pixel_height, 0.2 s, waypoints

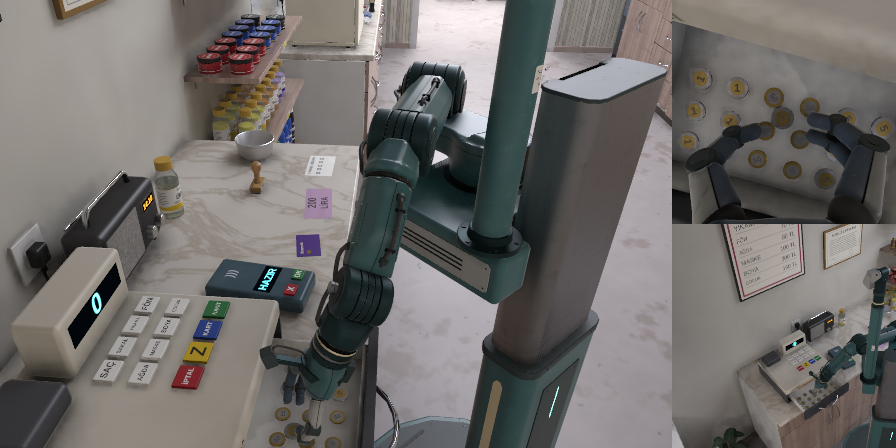R -60 654 511, -40 91 -9, -22 0 98, 41, tips 0 -28 110, 10 27 111, -10 27 111. Camera 707, 0 54 84, 100 0 0

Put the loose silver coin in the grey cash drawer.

R297397093500500500525t500487510i500513509m500513510
